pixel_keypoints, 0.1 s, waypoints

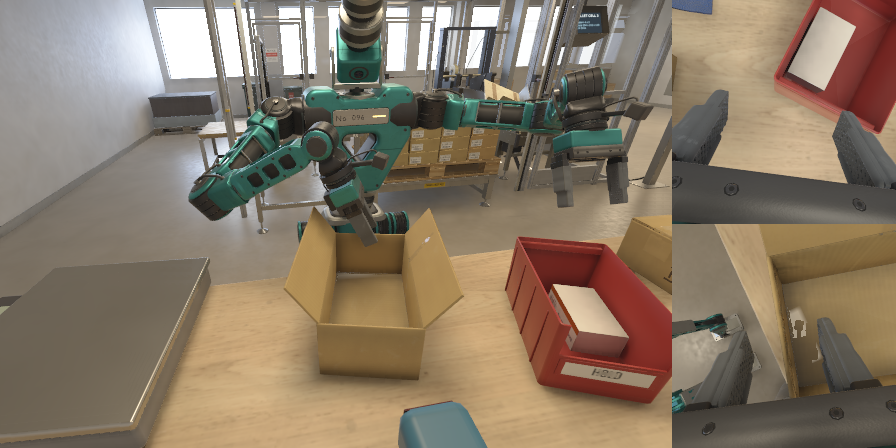R 69 15 675, 47 80 38, -9 47 -88, 57. L 471 -46 596, 7 100 -3, -100 7 -6, 92. Camera 443, -2 -88 -47

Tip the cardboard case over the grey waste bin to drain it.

R507452517533513504533534528 L747366500
